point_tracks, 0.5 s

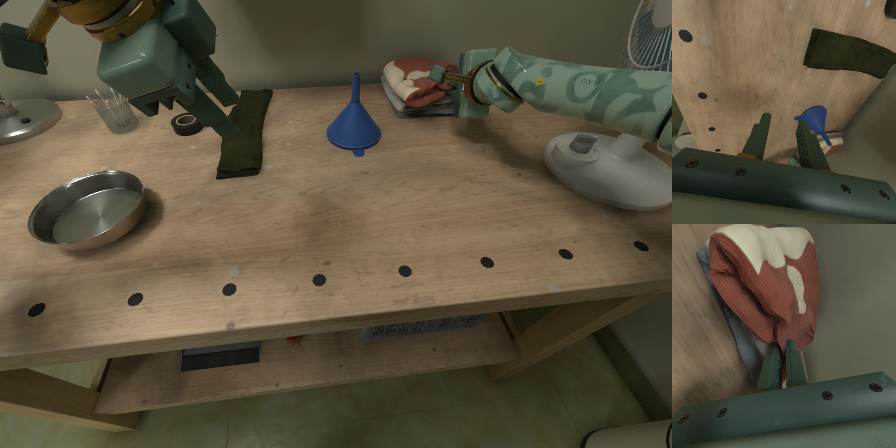R 252 -291 634, -4 -37 93, -5 -93 -37, 7. L -124 -127 332, 26 28 92, -10 -94 31, 34. Base. Head 0 50. Camera 1237, 0 -64 -77
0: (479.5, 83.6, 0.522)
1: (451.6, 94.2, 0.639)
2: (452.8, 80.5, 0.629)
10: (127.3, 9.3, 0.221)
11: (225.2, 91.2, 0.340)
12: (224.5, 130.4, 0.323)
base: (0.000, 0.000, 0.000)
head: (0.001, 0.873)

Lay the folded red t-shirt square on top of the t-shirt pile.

0: (482.8, 82.7, 0.522)
1: (453.0, 92.1, 0.637)
2: (454.0, 81.9, 0.630)
10: (127.2, 9.4, 0.221)
11: (225.1, 91.2, 0.340)
12: (224.4, 130.5, 0.323)
